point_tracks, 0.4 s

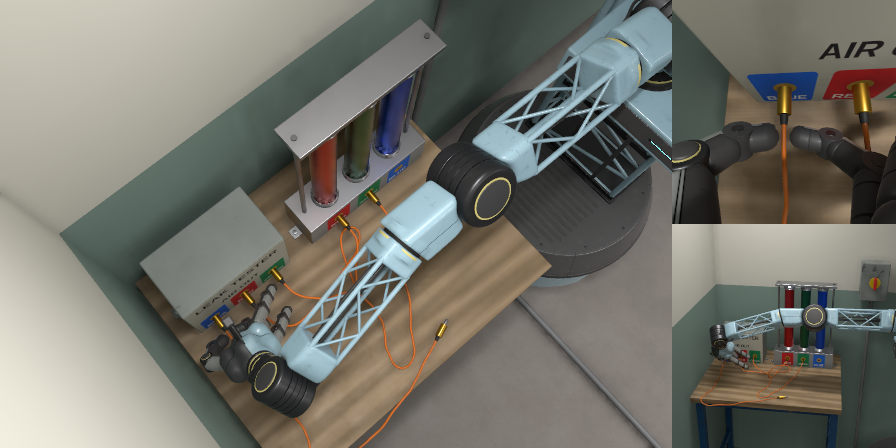R -217 223 1396, -47 -18 86, 78 -55 31, 10, tips 0 -17 158, 30 121 160, 0 16 160, -30 125 157. Base. Camera 1448, 0 -29 -96
0: (249.1, 353.7, 1.293)
1: (221.6, 337.7, 1.392)
2: (233.8, 329.0, 1.401)
3: (0.000, -0.017, 0.158)
4: (0.030, 0.121, 0.160)
5: (0.000, 0.016, 0.160)
6: (-0.030, 0.125, 0.157)
base: (0.000, 0.000, 0.000)

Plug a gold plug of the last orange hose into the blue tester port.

0: (250.5, 356.2, 1.284)
1: (221.2, 340.0, 1.382)
2: (237.8, 328.5, 1.394)
3: (0.000, -0.023, 0.158)
4: (0.030, 0.123, 0.158)
5: (0.000, 0.020, 0.161)
6: (-0.030, 0.124, 0.158)
base: (0.000, 0.000, 0.001)
